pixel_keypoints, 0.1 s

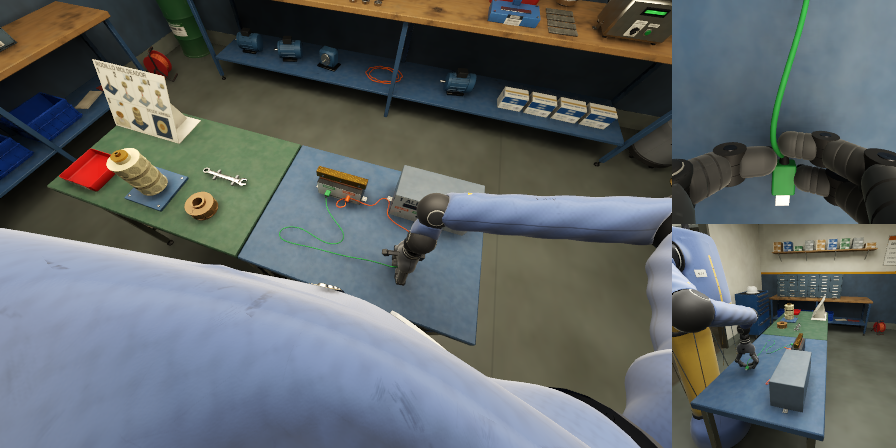R 234 163 848, 0 45 89, 17 -88 44, 6, tips 0 -17 158, 15 4 159, -15 19 160. Base. Camera 864, 0 -45 -89

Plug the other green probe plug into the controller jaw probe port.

R579540461569560469569554464t500507496i500496497m500491496 B500500500
